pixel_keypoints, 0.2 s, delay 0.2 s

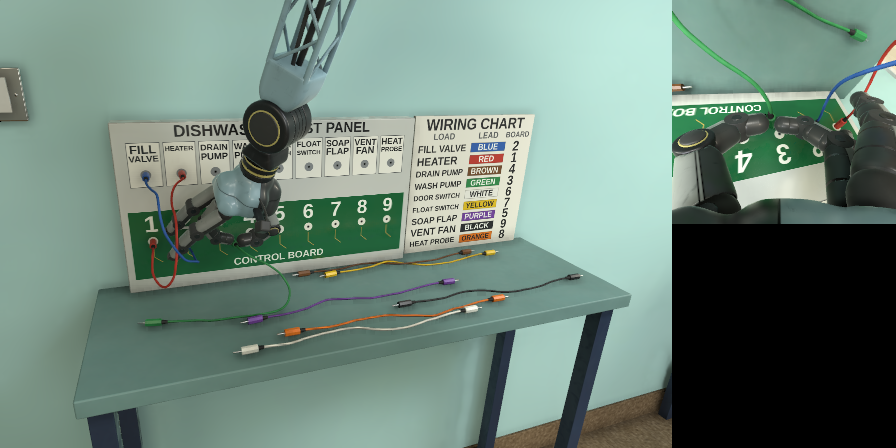R -207 35 877, -43 69 58, -85 -9 -52, 6, tips 0 -31 156, 30 94 176, 0 -2 156, -30 94 177. Camera 450, 3 -94 -34

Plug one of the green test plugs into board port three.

R400460506385529503375528506t500513494i500500500m500483486r500500500
